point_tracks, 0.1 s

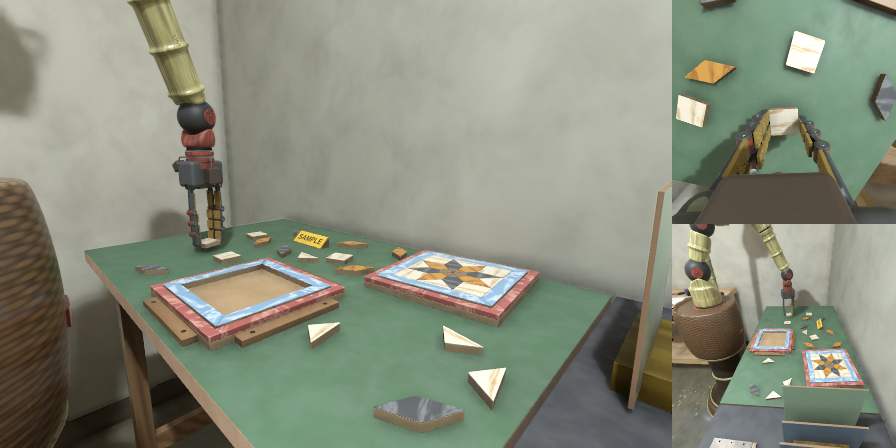R -319 27 862, 0 98 21, -48 19 -86, 44. Camera 1059, 0 -98 -20
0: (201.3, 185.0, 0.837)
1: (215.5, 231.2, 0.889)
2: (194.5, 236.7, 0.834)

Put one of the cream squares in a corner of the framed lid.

0: (200.2, 175.5, 0.810)
1: (214.5, 223.9, 0.861)
2: (193.6, 228.7, 0.809)
